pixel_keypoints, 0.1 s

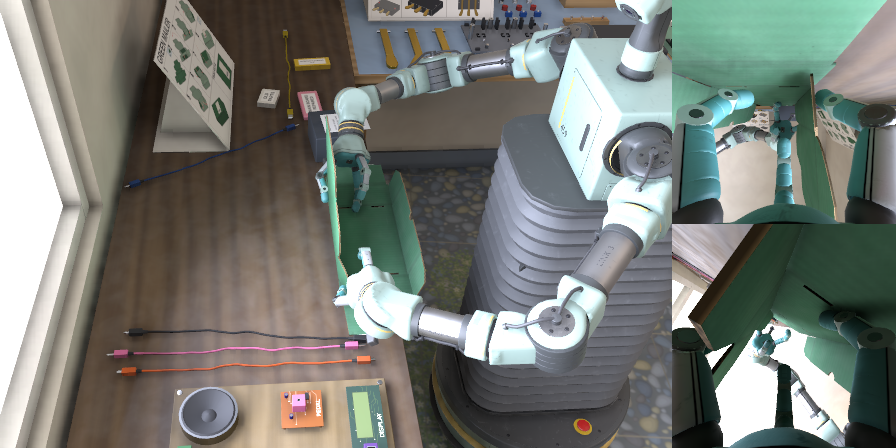R 25 -57 1566, -6 95 -30, 99 9 8, 81, tips 0 -48 146, 43 24 147, -41 24 147. L 54 109 1399, -10 -15 98, -85 53 -1, 72, tips 0 44 146, 38 -22 146, -38 -22 147. Base. Camera 1892, 3 -72 -69

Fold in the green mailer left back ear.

R513391503485460503535468503t500503499i524507498m500500500 L547581518522576518557545516t500499500i500500500m500500500 B500500500
